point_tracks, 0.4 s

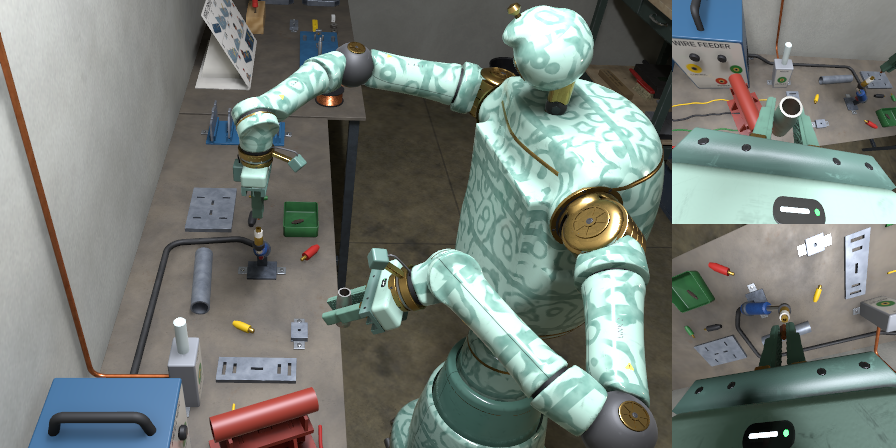R -160 -29 1338, -5 78 62, -4 62 -79, 8. L -3 138 1045, -83 30 48, 23 -59 77, 24. Base. Camera 1067, 5 -78 -62
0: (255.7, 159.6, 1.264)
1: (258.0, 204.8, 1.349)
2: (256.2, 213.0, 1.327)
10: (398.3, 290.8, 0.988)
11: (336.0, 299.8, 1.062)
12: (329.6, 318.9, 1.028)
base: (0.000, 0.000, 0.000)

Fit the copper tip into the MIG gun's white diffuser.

0: (256.5, 166.0, 1.271)
1: (258.2, 211.6, 1.354)
2: (257.6, 217.6, 1.338)
10: (398.4, 290.8, 0.988)
11: (335.5, 301.8, 1.058)
12: (330.5, 316.7, 1.031)
